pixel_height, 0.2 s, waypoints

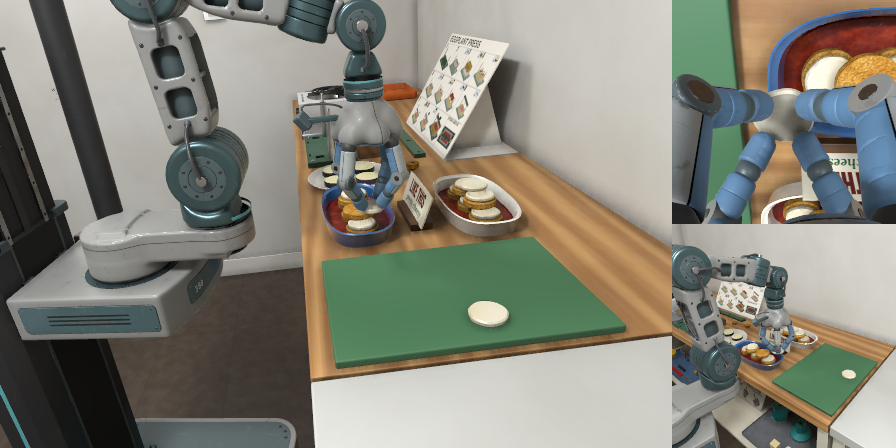R 33 297 745, 1 100 0, 62 0 78, 27, tips 0 -24 156, 24 0 156, 0 23 156, -23 0 156. Base. Camera 390, -3 42 91, 100 8 0

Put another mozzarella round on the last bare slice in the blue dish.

R361187092501500500485t500505498i492500497m500492497r508500497 B500500500
